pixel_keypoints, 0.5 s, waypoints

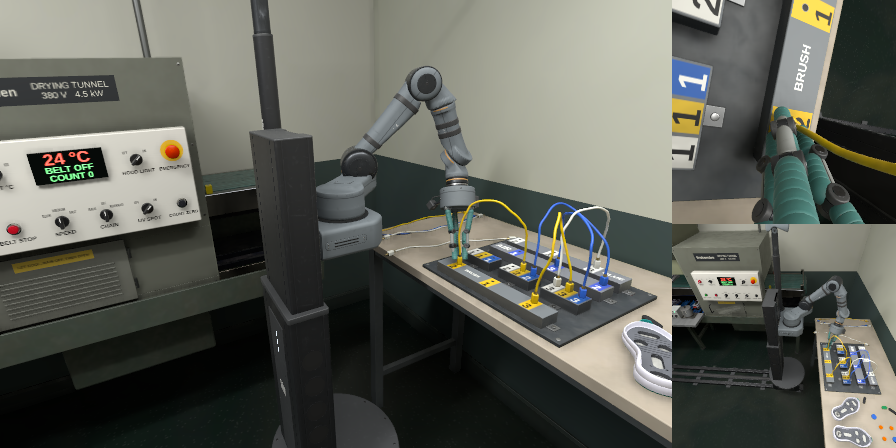R 360 92 1083, -1 99 -11, -8 -11 -99, 17. Base. Camera 1385, -5 -94 -34

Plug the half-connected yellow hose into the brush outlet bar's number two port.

R620484500618544507624544493 B500500500
